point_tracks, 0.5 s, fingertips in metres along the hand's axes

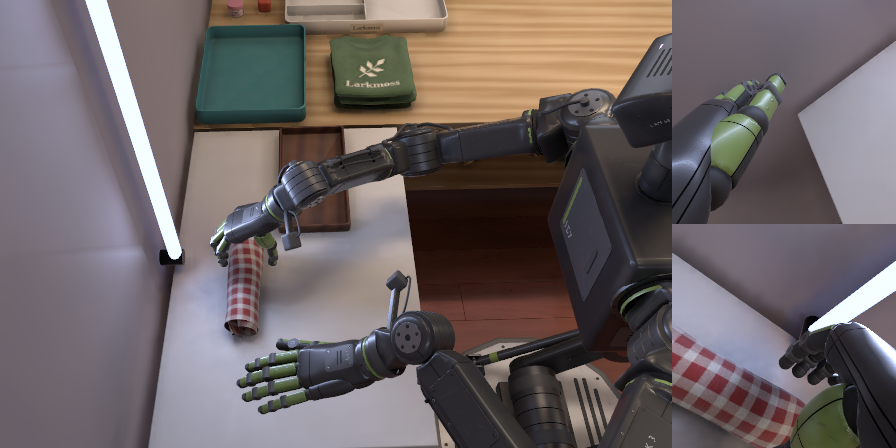R -164 66 1249, -5 64 77, -100 -4 -3, 74, tips 15 2 125, 21 91 125, 4 91 125, -13 91 121, -28 93 108. L -32 241 982, -20 62 76, 98 12 16, 30, tips 56 -104 74, 27 -144 96, 4 -153 102, -18 -145 98, -40 -123 85. Base. Camera 1085, 0 -63 -78
0: (243.4, 217.1, 1.156)
1: (272.1, 259.2, 1.250)
2: (221.8, 257.4, 1.247)
3 thumb: (0.015, 0.002, 0.125)
4 index: (0.021, 0.091, 0.125)
5 middle: (0.004, 0.091, 0.125)
6 ring: (-0.013, 0.091, 0.121)
7 little: (-0.028, 0.093, 0.108)
10: (328.7, 347.3, 0.892)
11: (329.7, 388.2, 0.986)
12: (296.5, 385.4, 0.979)
13 thumb: (0.056, -0.104, 0.074)
14 index: (0.027, -0.144, 0.096)
15 middle: (0.004, -0.153, 0.102)
16 ring: (-0.018, -0.145, 0.098)
17 little: (-0.040, -0.123, 0.085)
base: (0.000, 0.000, 0.000)

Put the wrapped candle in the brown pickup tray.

0: (240.6, 231.6, 1.187)
1: (268.8, 271.7, 1.281)
2: (219.8, 269.7, 1.279)
7 little: (-0.027, 0.093, 0.108)
10: (328.3, 347.6, 0.892)
11: (329.6, 388.3, 0.987)
12: (296.0, 385.6, 0.979)
13 thumb: (0.056, -0.104, 0.075)
14 index: (0.027, -0.144, 0.097)
16 ring: (-0.018, -0.144, 0.098)
